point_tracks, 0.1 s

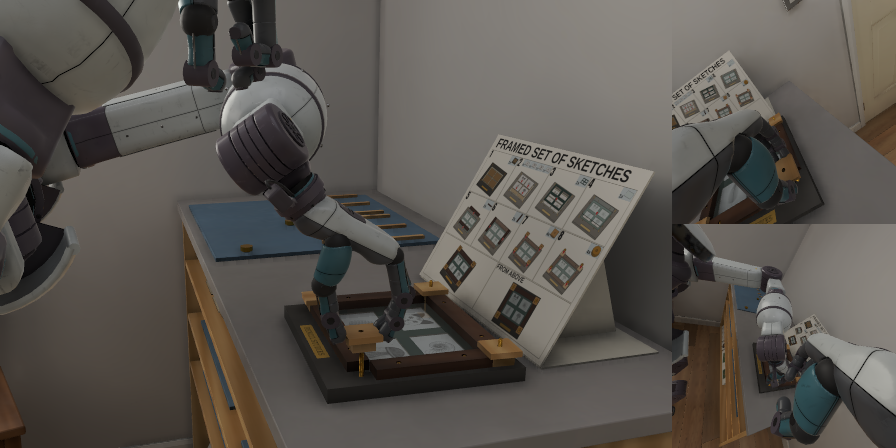R -96 -121 672, -1 97 24, 38 -22 90, 16, tips 24 32 133, 26 84 135, 8 55 93. L 32 127 903, 0 97 24, -97 6 -24, 39, tips 22 -28 153, 30 -87 154, 6 -88 154. Base. Camera 427, 0 -97 -24
0: (227.2, -46.5, 0.643)
1: (221.0, 92.6, 0.655)
2: (240.9, 90.3, 0.688)
3: (0.024, 0.032, 0.133)
4: (0.026, 0.084, 0.135)
5: (0.008, 0.055, 0.093)
10: (362.0, 232.0, 0.874)
11: (337.9, 327.7, 0.896)
12: (383.8, 323.5, 0.910)
13: (0.022, -0.028, 0.153)
14: (0.030, -0.087, 0.154)
15: (0.006, -0.088, 0.154)
base: (0.000, 0.000, 0.000)

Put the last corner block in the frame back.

0: (227.2, -46.4, 0.643)
1: (220.9, 92.6, 0.655)
2: (240.9, 90.3, 0.688)
5: (0.009, 0.055, 0.093)
10: (362.8, 233.4, 0.876)
11: (344.5, 328.3, 0.900)
12: (378.8, 325.3, 0.910)
13: (0.023, -0.040, 0.151)
14: (0.030, -0.079, 0.152)
15: (0.006, -0.083, 0.153)
